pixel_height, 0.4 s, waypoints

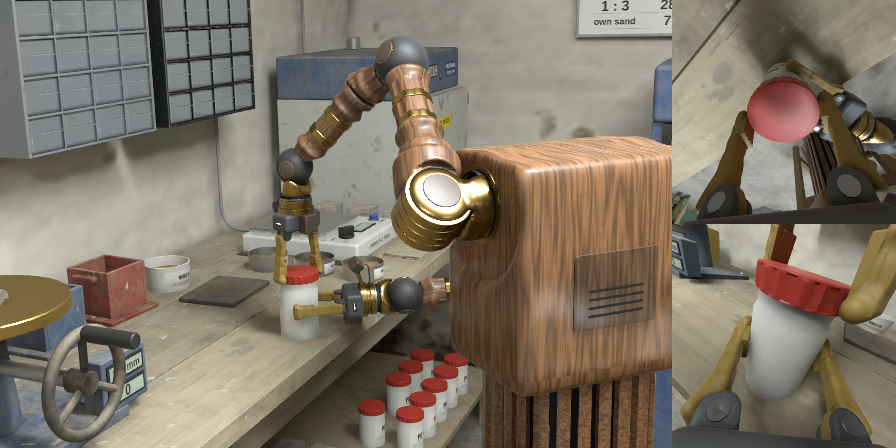R -88 571 1688, -100 4 -8, -8 0 100, 72. L -88 503 1689, 0 100 -1, 73 0 68, 79. Camera 631, -1 24 97, 100 3 0

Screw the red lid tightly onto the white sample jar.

R299304059500500499491 L298276117500500500495
